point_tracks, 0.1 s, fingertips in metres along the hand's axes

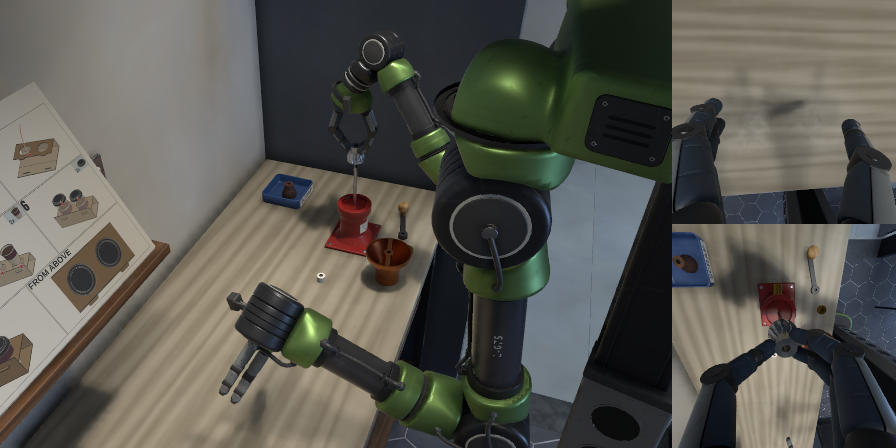R 43 -177 1427, 8 81 58, 96 9 -26, 13, tips 0 -16 144, 12 14 146, -12 15 146. L -135 230 1070, -34 63 70, 46 -54 71, 126, tips 0 75 145, 12 -74 147, -12 -74 147. Base. Camera 976, 1 -80 -60
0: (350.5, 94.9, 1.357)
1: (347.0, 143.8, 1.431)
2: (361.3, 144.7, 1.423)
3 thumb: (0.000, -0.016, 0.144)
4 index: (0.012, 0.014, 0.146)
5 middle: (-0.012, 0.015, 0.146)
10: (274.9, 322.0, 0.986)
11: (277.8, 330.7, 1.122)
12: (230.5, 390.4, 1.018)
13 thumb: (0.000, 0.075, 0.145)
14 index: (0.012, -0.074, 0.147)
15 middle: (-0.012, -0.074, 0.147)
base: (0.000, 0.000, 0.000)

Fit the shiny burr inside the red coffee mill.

0: (350.2, 96.7, 1.360)
1: (349.6, 145.6, 1.432)
2: (358.1, 146.1, 1.427)
3 thumb: (0.000, -0.003, 0.139)
4 index: (0.012, 0.002, 0.141)
5 middle: (-0.012, 0.002, 0.141)
10: (274.9, 322.0, 0.986)
11: (277.8, 330.7, 1.122)
12: (230.6, 390.5, 1.018)
